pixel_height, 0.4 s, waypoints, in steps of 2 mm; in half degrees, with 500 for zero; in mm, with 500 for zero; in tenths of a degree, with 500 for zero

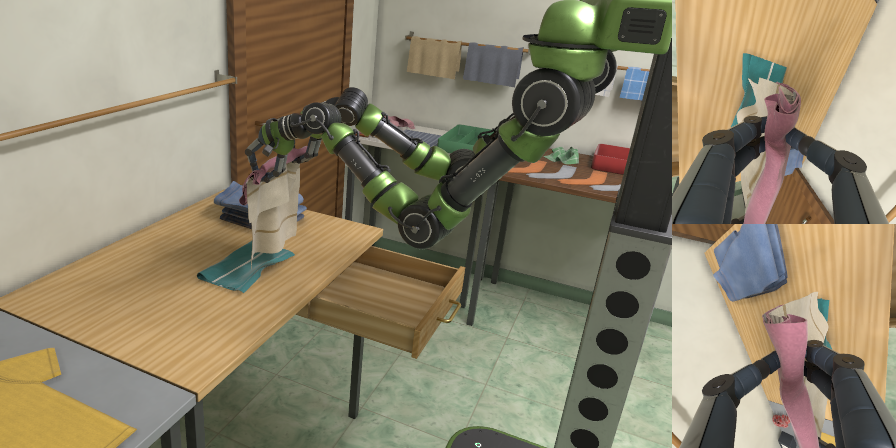R -90 513 1598, -42 88 22, 69 47 -55, 3, tips 0 -8 141, 12 12 145, -12 12 145. L -173 513 1439, -43 88 22, -86 -47 22, 4, tips 0 8 141, 12 -13 145, -12 -14 145. Base. Camera 1631, 2 41 91, 100 -5 0

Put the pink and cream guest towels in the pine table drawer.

R351150561497503499497t500517491i500483493m500482492 L321166562499500498496t500483491i500517492m500517493 B500500500
